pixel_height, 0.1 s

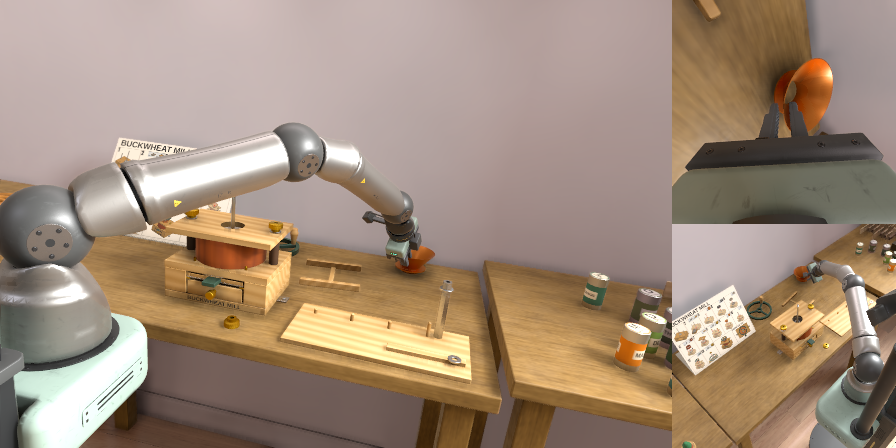R 233 443 1185, 29 76 58, 34 -65 68, 15. Base. Camera 499, 3 30 95, 99 -10 0

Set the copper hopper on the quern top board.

R405257056500500500485
